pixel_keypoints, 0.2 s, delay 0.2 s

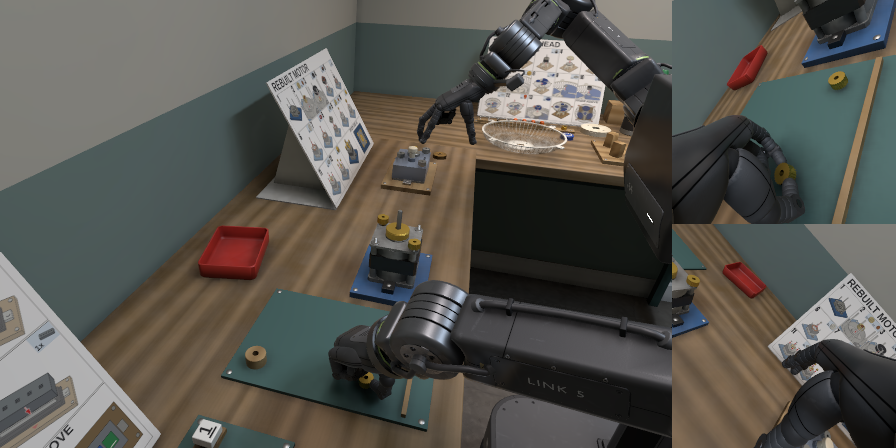R 224 -171 900, -2 86 51, -99 -7 8, 81, tips 13 -11 103, 20 88 105, 6 90 105, -8 34 56, -18 33 50. L 37 205 578, -2 86 51, 63 41 -66, 7, tips 15 -25 90, 15 -52 92, 5 -37 55, -8 -34 49, -18 -34 45. Base. Camera 482, 2 -86 -51

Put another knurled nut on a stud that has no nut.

R619280500635374500585370500i500501500m500500500r500500500l500500499 L536561545536675545526662536t500496498i500505498m500499499r500499499l500499499 B500500500
